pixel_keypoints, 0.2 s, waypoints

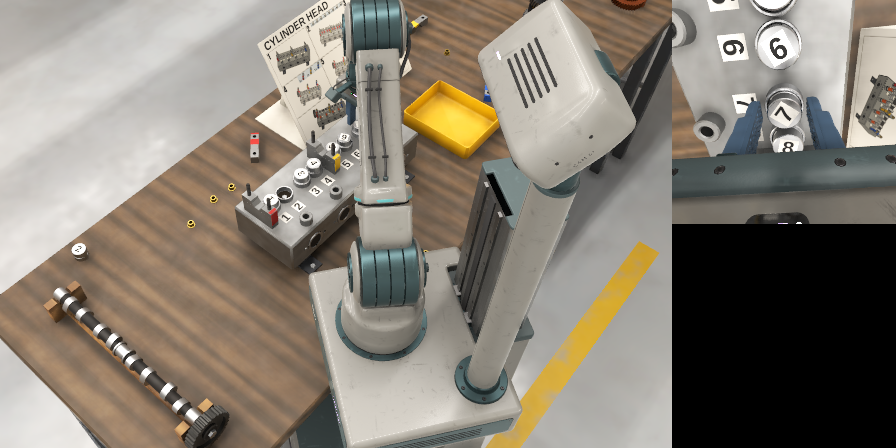R 56 -230 1645, 0 61 79, -76 -52 40, 42. Base. Camera 1312, 0 -61 -80

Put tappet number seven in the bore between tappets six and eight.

R524290499534358499513340499 B500500500
